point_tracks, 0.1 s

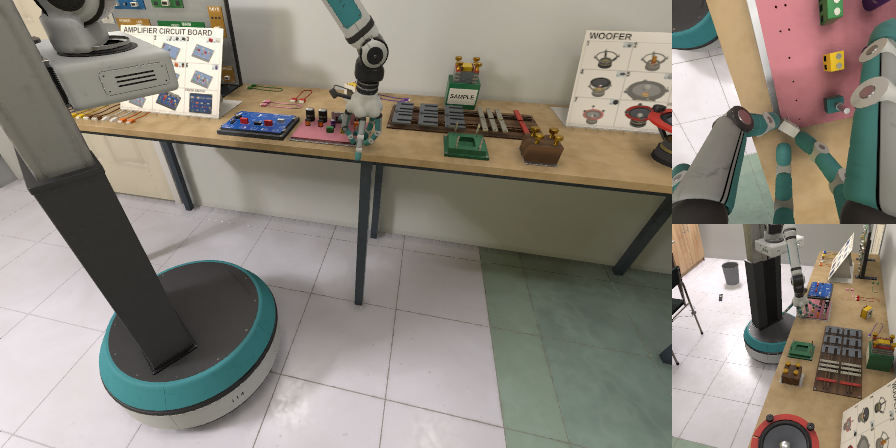R 73 -258 1002, -7 69 72, 98 -9 19, 26, tips 0 -21 147, 109 -35 133, 13 17 147, -13 17 147, -112 -37 130. Base. Camera 1239, -1 -78 -63
0: (364.3, 99.9, 0.916)
1: (351.6, 138.2, 0.998)
2: (366.2, 137.5, 1.007)
3: (0.000, -0.021, 0.147)
4: (0.109, -0.035, 0.133)
5: (0.013, 0.017, 0.147)
6: (-0.013, 0.017, 0.147)
7: (-0.112, -0.037, 0.130)
base: (0.000, 0.000, 0.000)

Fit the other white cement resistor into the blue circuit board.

0: (364.5, 101.6, 0.918)
1: (353.1, 139.4, 1.001)
2: (364.8, 138.9, 1.008)
3: (0.000, -0.017, 0.145)
4: (0.112, -0.036, 0.130)
5: (0.011, 0.014, 0.145)
6: (-0.011, 0.014, 0.145)
7: (-0.113, -0.037, 0.130)
